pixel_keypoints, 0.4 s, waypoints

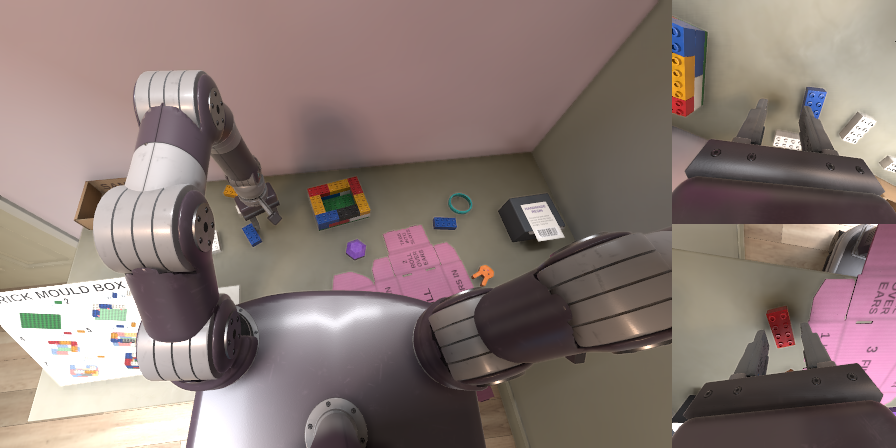R 445 241 764, -1 46 89, -91 37 -19, 46. L -196 -14 871, 1 45 89, -87 45 -21, 46. Base. Head 0 63. Camera 844, 0 -45 -89

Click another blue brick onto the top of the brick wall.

R709630500 L401473504401513502423495504 B500500500
